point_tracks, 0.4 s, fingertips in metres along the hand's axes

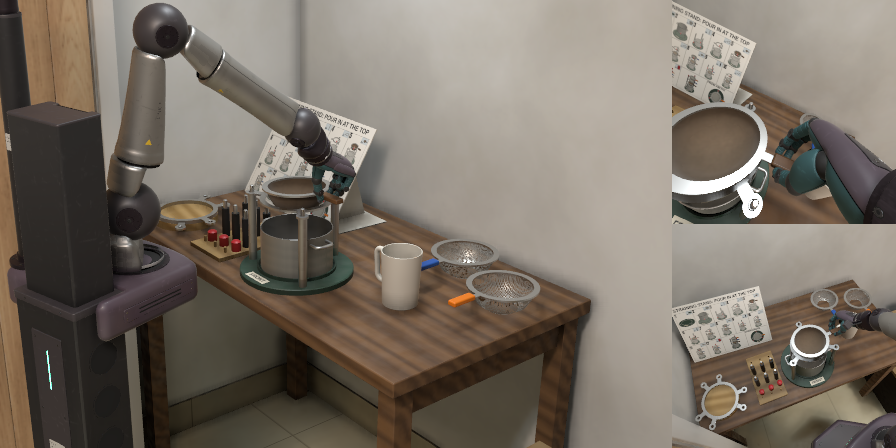R -21 -65 2119, -15 80 58, 78 -26 56, 16, tips 14 31 124, 23 62 126, 6 62 125, -10 42 56, -22 41 51. Base. Camera 937, 1 -93 -36
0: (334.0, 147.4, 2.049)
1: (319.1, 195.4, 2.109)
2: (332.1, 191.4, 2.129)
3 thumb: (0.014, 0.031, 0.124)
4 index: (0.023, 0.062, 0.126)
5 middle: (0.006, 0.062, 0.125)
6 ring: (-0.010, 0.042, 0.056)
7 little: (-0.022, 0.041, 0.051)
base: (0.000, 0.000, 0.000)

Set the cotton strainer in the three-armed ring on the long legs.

0: (334.8, 151.5, 2.052)
1: (321.7, 197.7, 2.118)
2: (329.3, 195.2, 2.130)
3 thumb: (0.018, 0.056, 0.115)
4 index: (0.022, 0.049, 0.121)
5 middle: (0.006, 0.050, 0.120)
7 little: (-0.021, 0.041, 0.051)
